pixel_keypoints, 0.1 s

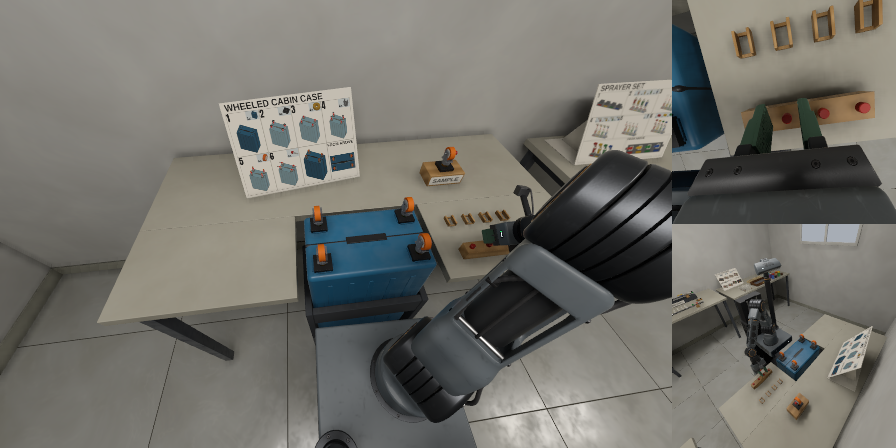R 435 32 653, -6 14 99, 99 -10 7, 34. Base. Head -5 52. Camera 609, 0 -62 -79

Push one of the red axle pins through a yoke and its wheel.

R690513524649521521657520517 B500500500 E500500
